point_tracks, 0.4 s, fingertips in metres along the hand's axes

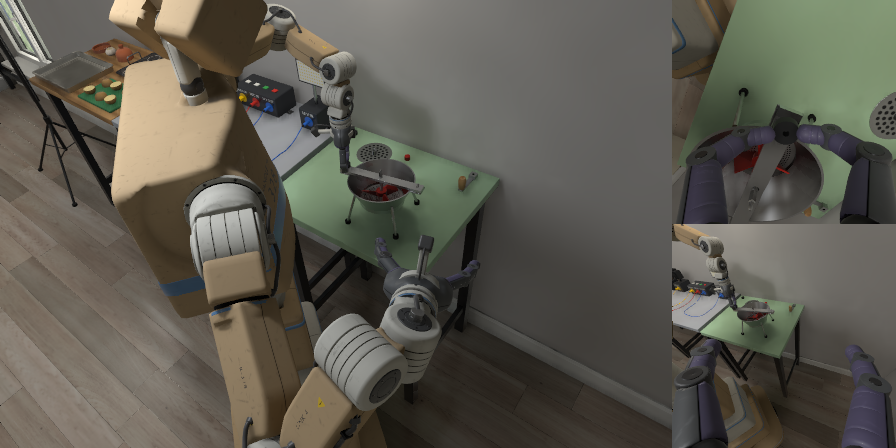R 141 49 757, 27 -36 89, 95 22 -20, 126, tips 0 -74 146, 0 74 147. L 30 -171 1440, 11 71 70, 8 -71 70, 19, tips 0 20 130, 0 -16 130. Base. Camera 1046, -10 -70 -70
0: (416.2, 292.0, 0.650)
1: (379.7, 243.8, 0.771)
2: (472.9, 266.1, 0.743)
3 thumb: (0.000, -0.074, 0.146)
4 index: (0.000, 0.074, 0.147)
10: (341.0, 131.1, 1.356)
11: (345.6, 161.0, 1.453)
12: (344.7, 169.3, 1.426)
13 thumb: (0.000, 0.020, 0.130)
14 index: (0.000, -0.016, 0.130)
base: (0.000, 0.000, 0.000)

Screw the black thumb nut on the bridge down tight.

0: (416.2, 292.0, 0.649)
1: (379.8, 243.8, 0.771)
2: (472.9, 266.0, 0.742)
10: (340.7, 131.1, 1.356)
11: (348.4, 163.2, 1.444)
12: (341.7, 166.7, 1.436)
13 thumb: (0.000, 0.002, 0.119)
14 index: (0.000, 0.011, 0.111)
base: (0.000, 0.000, -0.001)
